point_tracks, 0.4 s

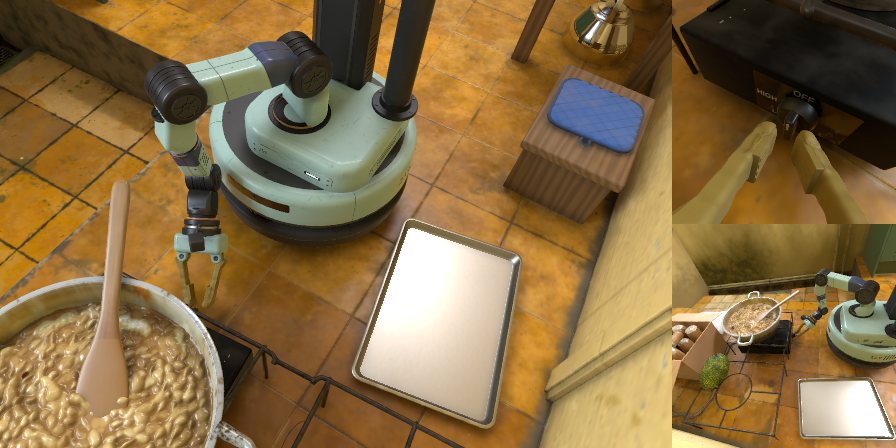R -251 139 927, -5 100 5, -99 -5 10, 16. Camera 924, 8 -56 -82
0: (200.8, 233.3, 0.920)
1: (208.0, 298.9, 0.925)
2: (189.3, 297.6, 0.928)

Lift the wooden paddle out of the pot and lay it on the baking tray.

0: (201.1, 222.4, 0.919)
1: (208.3, 288.2, 0.924)
2: (189.6, 286.9, 0.927)
